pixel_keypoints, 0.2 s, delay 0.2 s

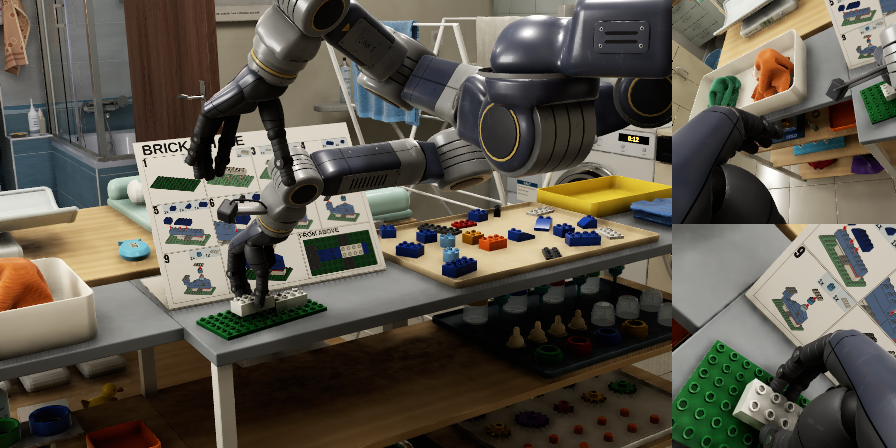R -135 114 1351, 3 97 25, -62 -18 76, 26, tips 15 25 124, 23 66 125, 6 67 125, -10 43 56, -22 42 51. L -105 -63 1037, 3 97 25, 81 12 -57, 96, tips 15 12 123, 21 -106 124, 4 -106 125, -13 -107 122, -28 -104 102. Base. Camera 487, -3 -97 -25

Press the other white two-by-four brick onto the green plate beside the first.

R412506504422616508412609499t503528491i498486496m499489496r500500500l501499500 L409275500 B500500500
